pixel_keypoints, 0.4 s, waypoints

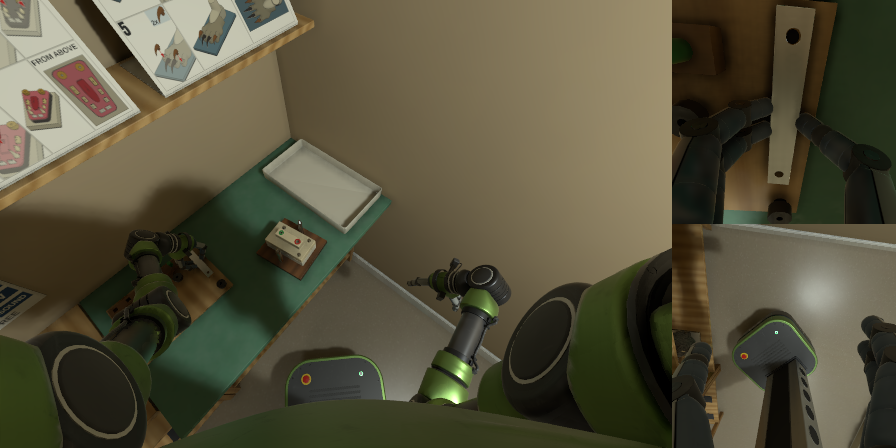R 304 218 873, 3 45 89, 89 40 -23, 126, tips 0 -75 146, 12 74 147, -12 74 147. L -506 132 1017, 0 51 86, 67 -64 38, 19, tips 0 19 145, 12 -17 147, -12 -17 147. Base. Camera 970, 0 -51 -86

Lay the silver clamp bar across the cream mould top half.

R608587500573587500619619501 L344530491362548490357555495t500486494i500513495m500512496 B500500500
